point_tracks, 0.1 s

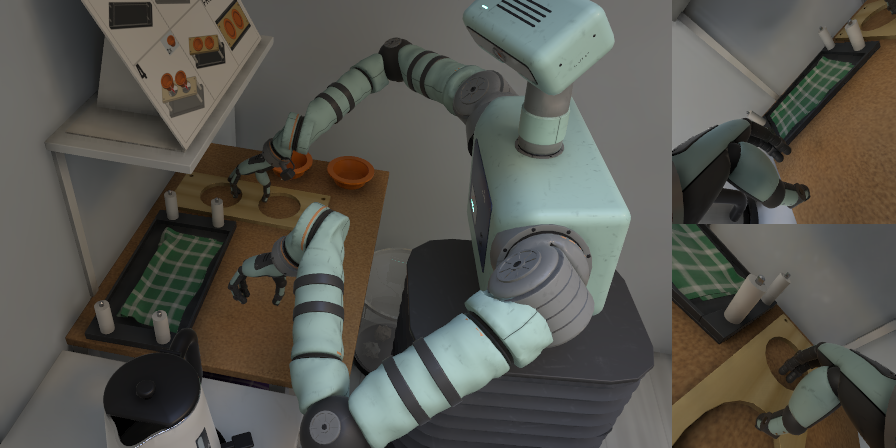R -191 -64 1372, -10 76 65, -98 -20 9, 51, tips 12 8 104, 18 72 106, 3 72 105. L -127 123 1035, -7 76 65, 98 16 -9, 40, tips 12 -13 105, 18 -66 106, 3 -66 106. Base. Camera 1692, 7 -76 -64
0: (249.9, 149.5, 1.294)
1: (265.1, 197.4, 1.369)
2: (234.2, 191.3, 1.375)
3: (0.012, 0.008, 0.104)
4: (0.018, 0.072, 0.106)
5: (0.003, 0.072, 0.105)
10: (258.8, 243.2, 0.958)
11: (277.0, 298.8, 1.033)
12: (242.3, 292.6, 1.038)
13: (0.012, -0.013, 0.105)
14: (0.018, -0.066, 0.106)
15: (0.003, -0.066, 0.106)
base: (0.000, 0.000, 0.000)

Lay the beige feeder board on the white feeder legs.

0: (250.0, 153.8, 1.301)
1: (260.4, 200.2, 1.377)
2: (238.9, 195.9, 1.381)
3: (0.012, 0.019, 0.104)
4: (0.018, 0.062, 0.106)
5: (0.003, 0.060, 0.105)
10: (258.8, 243.2, 0.958)
11: (277.1, 298.9, 1.032)
12: (242.2, 292.6, 1.038)
13: (0.013, -0.012, 0.105)
